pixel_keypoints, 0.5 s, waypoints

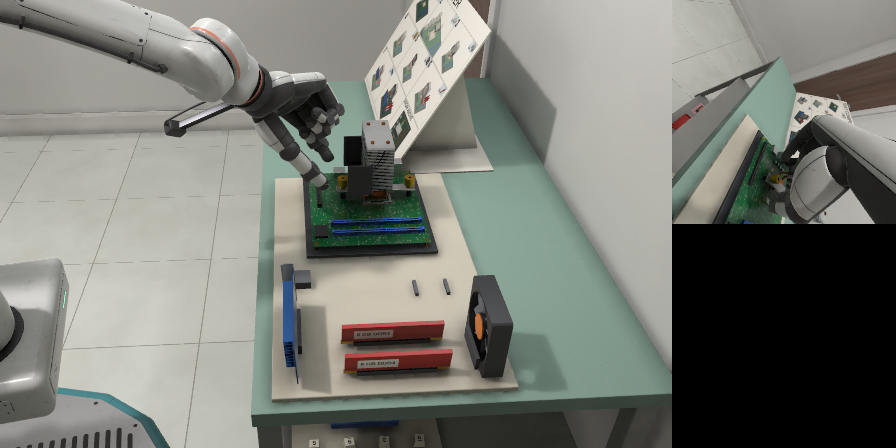R -23 -94 1077, 55 71 44, 11 -59 80, 36, tips 21 29 177, 22 109 178, 8 62 105, -14 57 94, -30 55 84. Base. Camera 644, 0 -81 -58

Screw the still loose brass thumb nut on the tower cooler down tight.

R443307493457434477489388499t500468500i499527500m501500500r500500500l500500500 B500500500
